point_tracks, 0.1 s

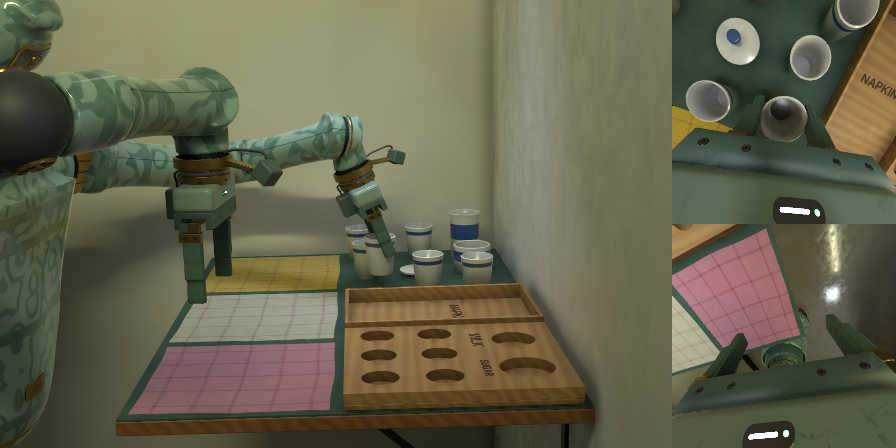R -152 67 1155, 4 98 21, -14 21 -97, 110. L 84 38 1661, 38 89 25, 18 19 -96, 53. Base. Camera 467, -4 -98 -21
0: (203.5, 180.5, 1.130)
1: (223.4, 264.6, 1.218)
2: (194.9, 293.2, 1.092)
10: (357.5, 183.0, 1.631)
11: (388.1, 249.6, 1.626)
12: (378.4, 240.5, 1.697)
base: (0.000, 0.000, 0.000)

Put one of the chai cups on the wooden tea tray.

0: (203.5, 180.8, 1.130)
1: (223.5, 264.8, 1.217)
2: (195.0, 293.6, 1.092)
10: (360.4, 171.6, 1.603)
11: (390.5, 239.6, 1.596)
12: (382.9, 230.9, 1.665)
